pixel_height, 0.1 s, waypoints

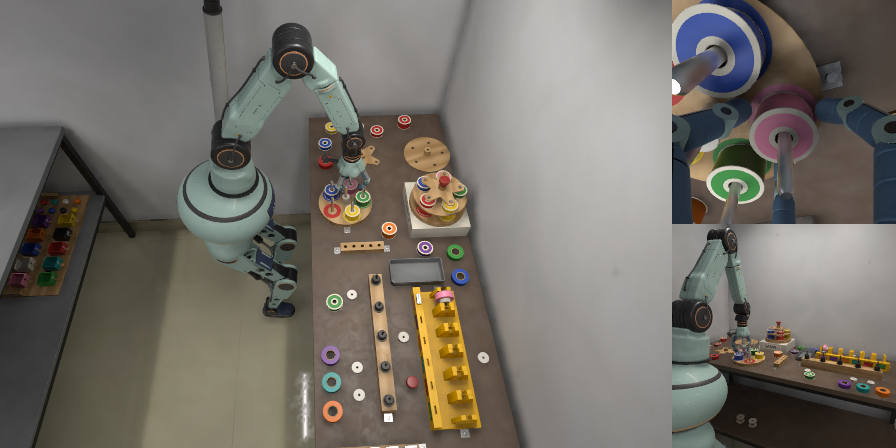R 53 1244 970, 0 100 0, 68 0 73, 57, tips 0 -36 146, 31 18 146, -32 18 146. Base. Camera 1290, 0 84 54, 100 0 0

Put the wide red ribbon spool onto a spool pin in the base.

R349182055500499500502t500499500i502501500m499500500 B499500500
